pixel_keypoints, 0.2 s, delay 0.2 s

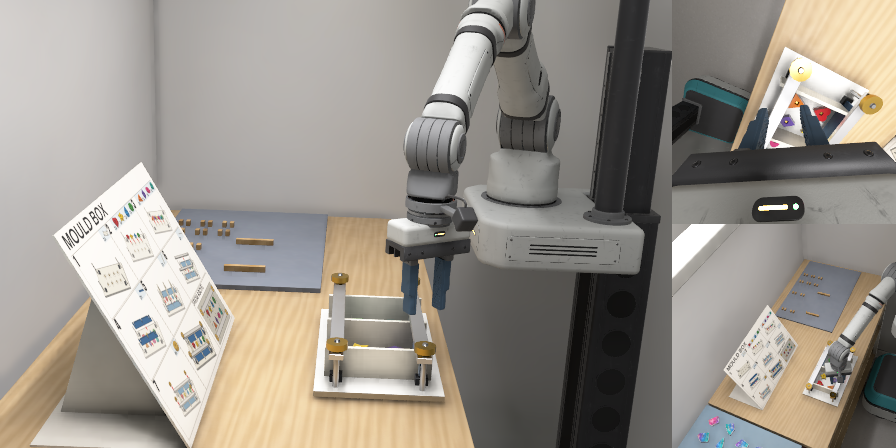R 124 110 1183, -4 96 26, -88 10 -47, 39. Base. Camera 537, 4 -96 -27

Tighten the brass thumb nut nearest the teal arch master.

R588474559588581567579600547 B500500500
